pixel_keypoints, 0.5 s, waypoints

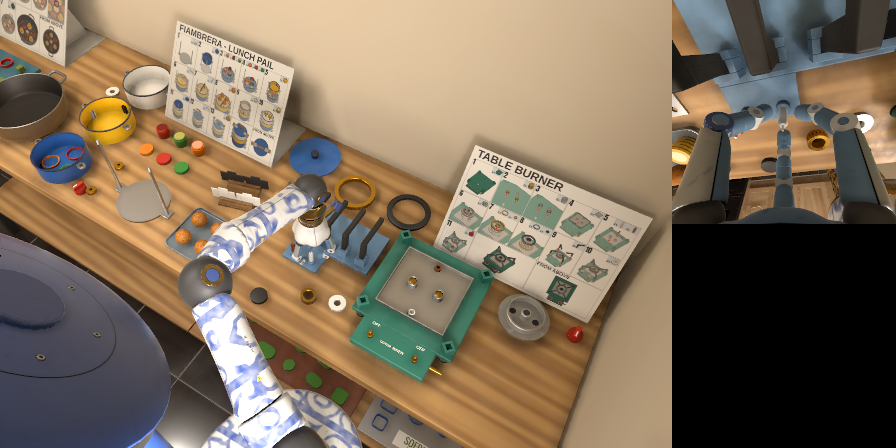R -62 74 1376, -2 58 81, 29 78 -55, 30, tips 0 -24 147, 19 11 146, -20 11 146. Base. Camera 2079, 1 -58 -81

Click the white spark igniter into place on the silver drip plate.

R474502502472533500477552504t500506500i496498500m504498500 B500500500
